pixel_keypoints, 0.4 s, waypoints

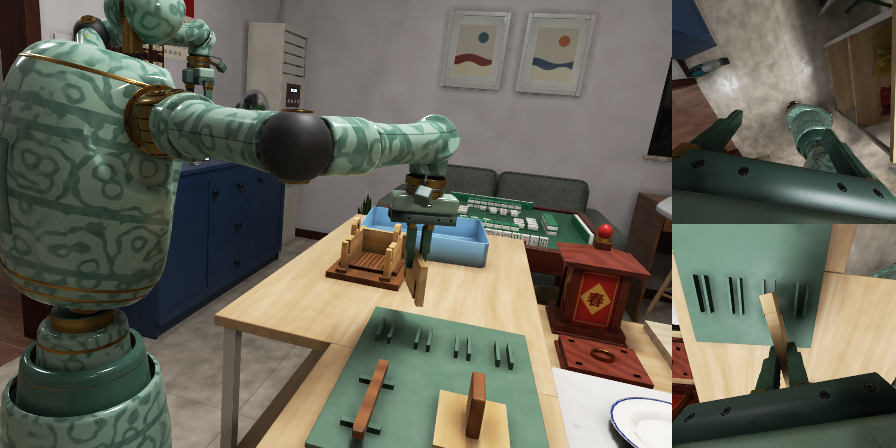R 141 65 847, -8 96 25, -100 -8 -3, 11. L -413 -341 1432, -9 96 25, 64 25 -73, 110. Base. Camera 392, 9 -96 -25

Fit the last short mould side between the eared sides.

R572424575568516577559516568 L363267500 B500500500
